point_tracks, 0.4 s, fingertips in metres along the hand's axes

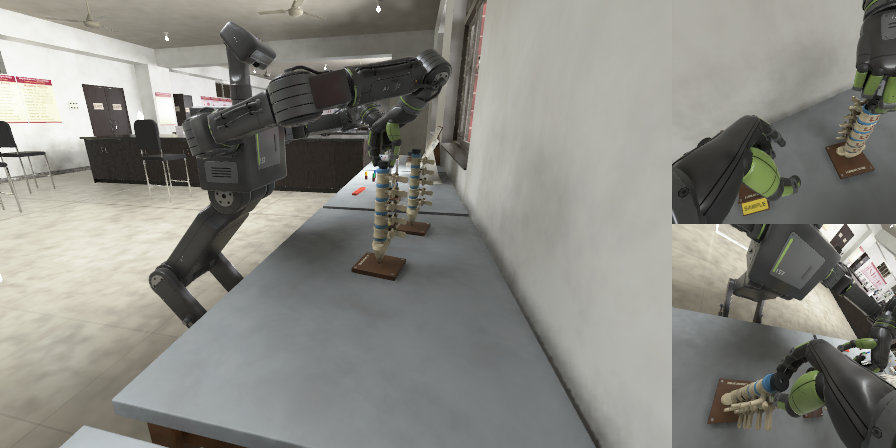R 122 -156 789, 1 95 32, -65 -23 72, 25, tips 15 28 124, 23 69 125, 7 66 125, -10 40 66, -21 39 60. L 148 -221 990, -13 99 -9, -95 -9 31, 32, tips 15 -14 124, 15 -79 125, 7 -44 74, -10 -40 66, -22 -40 59. Base. Camera 391, -1 -95 -31
0: (385.5, 109.5, 0.751)
1: (390.8, 161.4, 0.773)
2: (376.9, 159.8, 0.806)
3 thumb: (0.015, 0.028, 0.124)
4 index: (0.023, 0.069, 0.125)
5 middle: (0.007, 0.066, 0.125)
6 ring: (-0.010, 0.040, 0.066)
7 little: (-0.021, 0.039, 0.060)
10: (386.6, 115.8, 1.001)
11: (374.0, 152.3, 0.998)
12: (390.6, 152.7, 0.982)
13 thumb: (0.015, -0.014, 0.124)
14 index: (0.015, -0.079, 0.125)
15 middle: (0.007, -0.044, 0.074)
16 ring: (-0.010, -0.040, 0.066)
17 little: (-0.022, -0.040, 0.059)
base: (0.000, 0.000, 0.000)

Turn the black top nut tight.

0: (385.5, 109.5, 0.750)
1: (384.6, 161.3, 0.775)
2: (382.7, 160.0, 0.800)
3 thumb: (0.018, 0.055, 0.114)
4 index: (0.022, 0.054, 0.121)
5 middle: (0.006, 0.052, 0.119)
6 ring: (-0.010, 0.040, 0.062)
7 little: (-0.020, 0.040, 0.055)
10: (386.5, 115.7, 1.000)
11: (373.9, 152.3, 0.997)
12: (390.7, 152.7, 0.981)
13 thumb: (0.015, -0.014, 0.125)
